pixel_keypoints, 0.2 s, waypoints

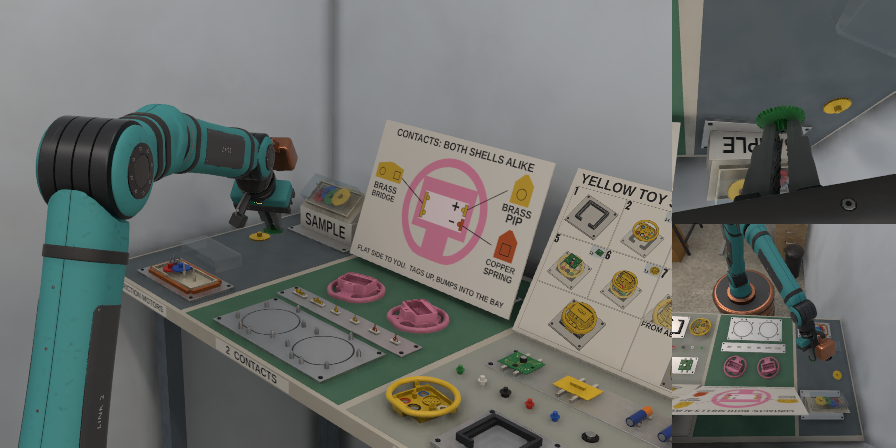R -124 -4 1850, 16 53 84, -97 -9 24, 8. Camera 1513, 1 -94 -34

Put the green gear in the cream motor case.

R397451483414503485404502483
